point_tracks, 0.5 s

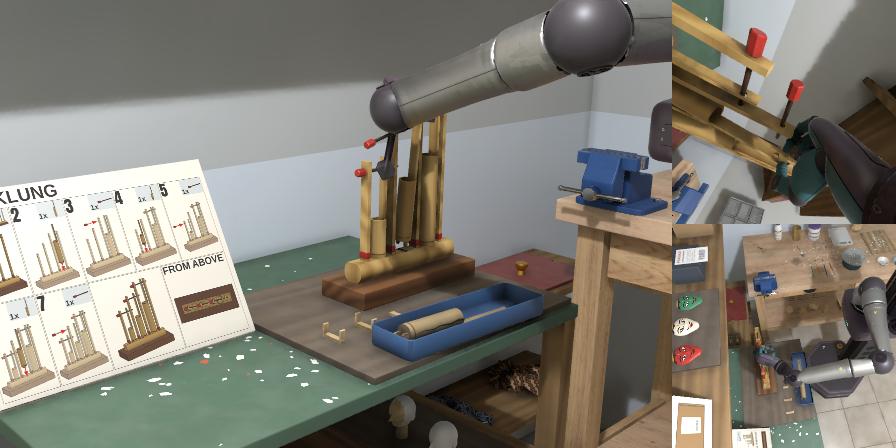R 148 -194 1513, 69 -3 72, -71 -25 66, 7, tips 18 31 107, 18 61 108, 7 44 66, -10 41 60, -21 40 54. Camera 537, 1 -97 -26
0: (374.5, 108.1, 1.426)
1: (425.0, 114.2, 1.504)
2: (413.3, 111.6, 1.522)
3: (0.018, 0.031, 0.107)
4: (0.018, 0.061, 0.108)
5: (0.007, 0.044, 0.066)
6: (-0.010, 0.041, 0.060)
7: (-0.021, 0.040, 0.054)

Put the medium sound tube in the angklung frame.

0: (373.1, 110.7, 1.421)
1: (423.1, 116.5, 1.500)
2: (412.8, 114.3, 1.516)
3: (0.018, 0.033, 0.105)
4: (0.018, 0.057, 0.107)
7: (-0.021, 0.040, 0.055)
